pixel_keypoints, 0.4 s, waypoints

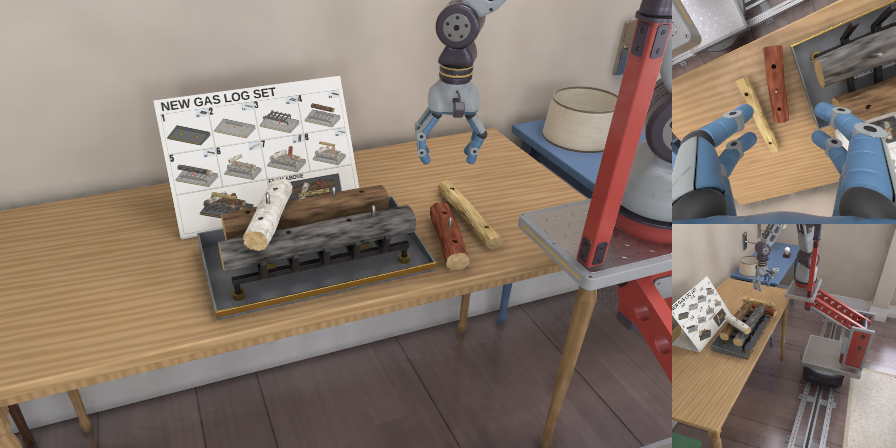R 219 -140 1171, 1 83 55, -100 0 3, 68, tips 19 -42 147, 18 43 147, -18 42 147, -18 -42 146. Base. Camera 750, -2 -83 -56

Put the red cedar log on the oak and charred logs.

R620397554634473554594476550t500500500i500500500r500499500 B500500500
